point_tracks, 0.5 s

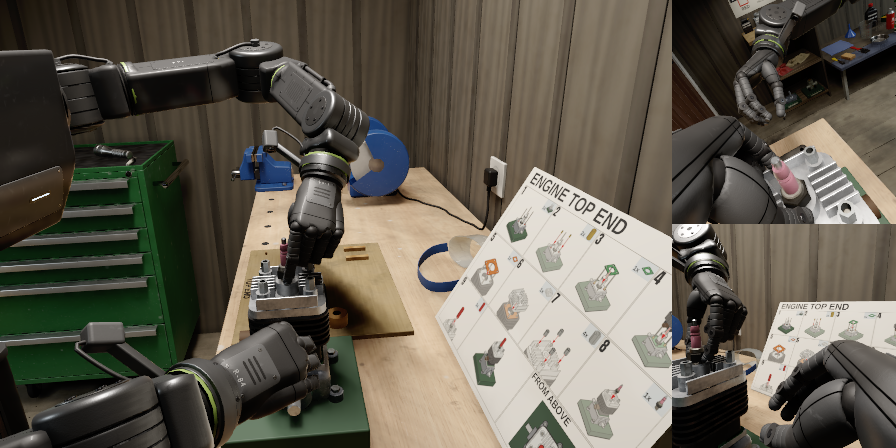R -63 131 476, -2 31 95, 85 -49 18, 11, tips 13 27 105, 18 51 105, 3 51 105, -10 52 102, -23 53 92. L -58 56 601, -30 91 30, -8 -34 94, 14, tips 14 -20 105, 13 -57 106, 5 -37 54, -8 -36 47, -18 -35 43. Base. Camera 462, -4 -94 -35
0: (254.1, 348.6, 0.362)
1: (257.0, 365.2, 0.473)
2: (284.7, 348.2, 0.479)
3: (0.013, 0.027, 0.105)
4: (0.018, 0.051, 0.105)
5: (0.003, 0.051, 0.105)
6: (-0.010, 0.052, 0.102)
7: (-0.023, 0.053, 0.092)
10: (316.6, 177.9, 0.566)
11: (288.3, 262.8, 0.617)
12: (288.1, 274.6, 0.585)
13: (0.014, -0.020, 0.105)
14: (0.013, -0.057, 0.106)
15: (0.005, -0.037, 0.054)
16: (-0.008, -0.036, 0.047)
17: (-0.018, -0.035, 0.043)
base: (0.000, 0.000, 0.000)

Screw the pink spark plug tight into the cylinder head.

0: (253.2, 347.8, 0.362)
1: (256.3, 364.8, 0.473)
2: (284.1, 347.8, 0.479)
4: (0.018, 0.051, 0.106)
6: (-0.010, 0.051, 0.102)
7: (-0.023, 0.054, 0.092)
10: (301.8, 172.0, 0.594)
11: (275.5, 264.5, 0.614)
12: (295.9, 271.4, 0.592)
13: (0.013, -0.019, 0.105)
14: (0.013, -0.059, 0.106)
15: (0.005, -0.036, 0.062)
16: (-0.008, -0.034, 0.053)
17: (-0.018, -0.033, 0.048)
